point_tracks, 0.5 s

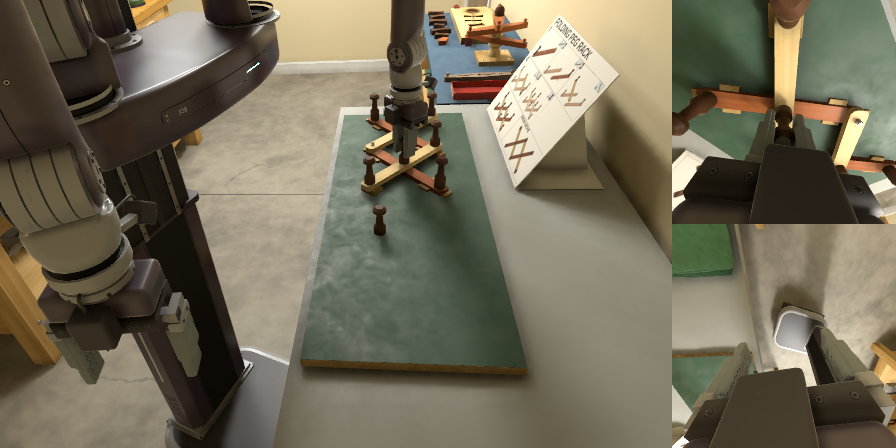R -202 144 496, 7 79 61, -100 8 1, 94. L 158 -174 1104, 7 79 61, -55 -48 68, 25. Base. Camera 633, -7 -79 -61
0: (98.3, 279.1, 0.423)
1: (195.3, 357.3, 0.496)
2: (86.6, 365.8, 0.497)
10: (404.6, 99.0, 1.031)
11: (397.1, 144.4, 1.120)
12: (409.7, 151.7, 1.089)
base: (0.000, 0.000, 0.000)

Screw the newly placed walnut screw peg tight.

0: (98.2, 279.4, 0.423)
1: (195.4, 357.5, 0.496)
2: (86.7, 366.0, 0.497)
10: (404.5, 98.8, 1.031)
11: (393.5, 144.5, 1.119)
12: (413.2, 151.1, 1.090)
